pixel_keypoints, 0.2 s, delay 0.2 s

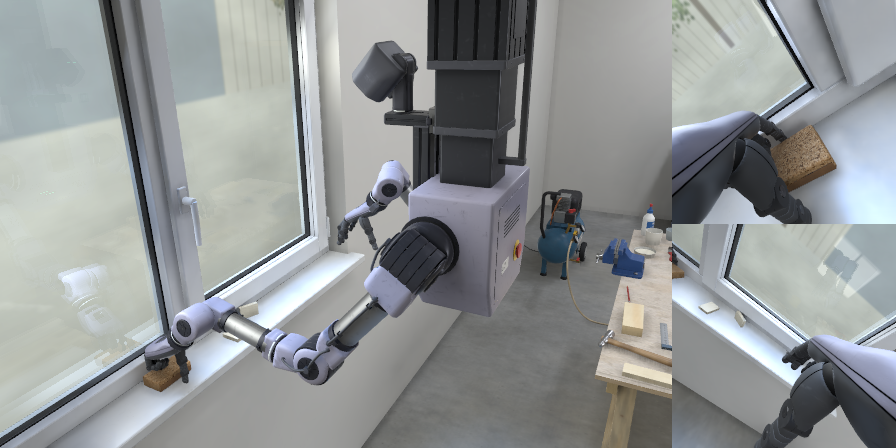R 66 58 1676, 5 93 36, -86 -14 50, 96, tips 15 -12 123, 26 105 124, 5 106 125, -16 106 122, -40 102 103. L -434 385 1440, -5 92 39, 91 21 -37, 61, tips 15 5 124, 25 -98 126, 5 -43 74, -11 -40 66, -27 -37 59. Base. Camera 875, -5 -93 -36

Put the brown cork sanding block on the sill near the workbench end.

R519471500 L330661500343724503324714497t500484500i499515500m500499499r500500500l500500500 B500500500
